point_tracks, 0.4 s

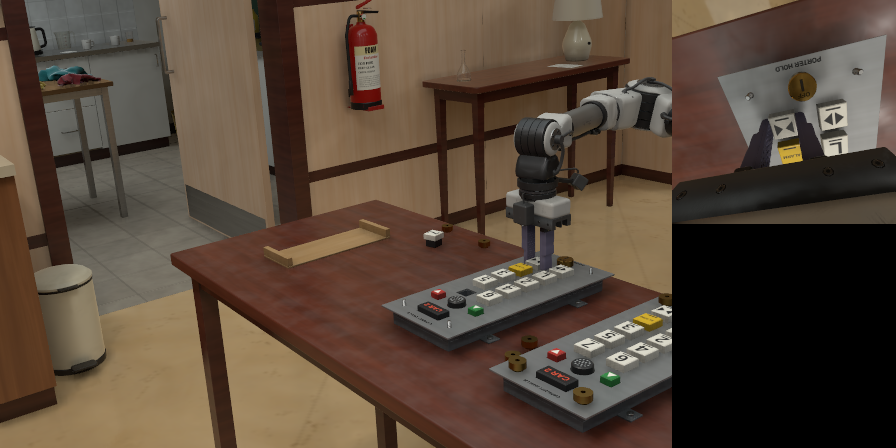R 361 64 1481, 7 95 30, 54 22 -81, 29. Base. Camera 585, -8 -95 -30
0: (536.6, 194.6, 1.444)
1: (526.7, 255.6, 1.501)
2: (546.9, 262.5, 1.461)
base: (0.000, 0.000, 0.000)

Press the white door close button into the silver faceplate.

0: (536.3, 194.2, 1.443)
1: (524.7, 254.6, 1.504)
2: (549.1, 262.8, 1.456)
